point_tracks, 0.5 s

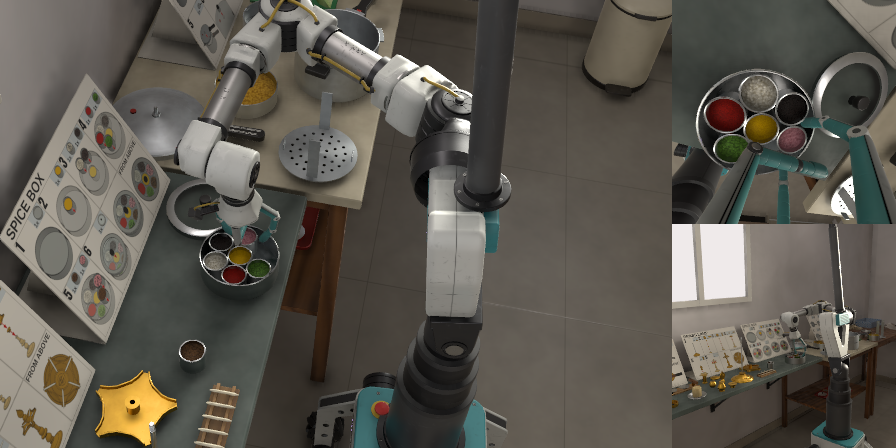R -181 36 1854, -4 45 89, 20 -87 45, 72, tips 0 53 155, 32 17 200, -32 18 200. Camera 1479, 8 -65 -76
0: (239.4, 213.6, 1.746)
1: (236.9, 262.4, 1.833)
2: (248.5, 221.1, 1.874)
3: (0.000, 0.053, 0.155)
4: (0.032, 0.017, 0.200)
5: (-0.032, 0.018, 0.200)

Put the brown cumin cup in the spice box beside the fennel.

0: (236.7, 208.2, 1.720)
1: (234.0, 258.1, 1.806)
2: (247.1, 217.6, 1.847)
3: (0.000, 0.054, 0.154)
4: (0.031, 0.017, 0.199)
5: (-0.031, 0.017, 0.199)
